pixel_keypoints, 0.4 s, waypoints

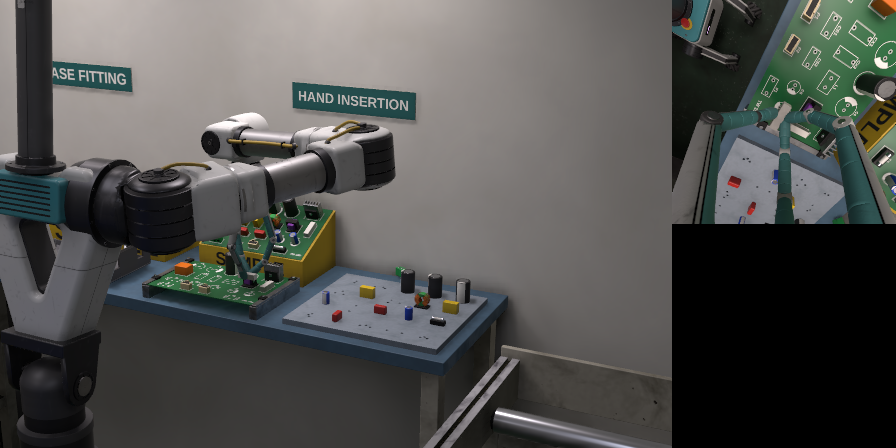R -181 99 2110, 0 96 30, 46 -26 85, 4, tips 0 -15 198, 3 4 198, -4 4 198. Base. Camera 1604, 0 -95 -30

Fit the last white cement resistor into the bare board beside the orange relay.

R353475530348561525361551535t500528488i479476485m520478487 B500500500
